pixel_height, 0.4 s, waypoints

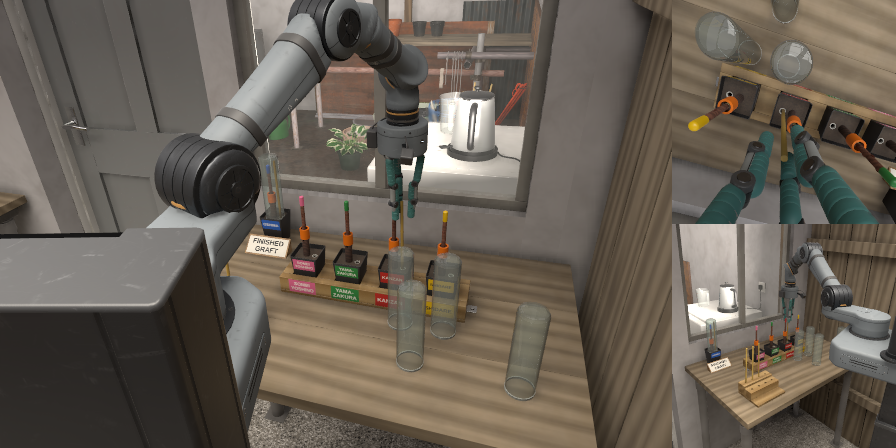R 118 484 920, 1 100 0, -75 1 -66, 24. Base. Camera 723, -3 48 87, 100 5 0

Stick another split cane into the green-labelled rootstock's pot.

R397187294500500500500 B500500500
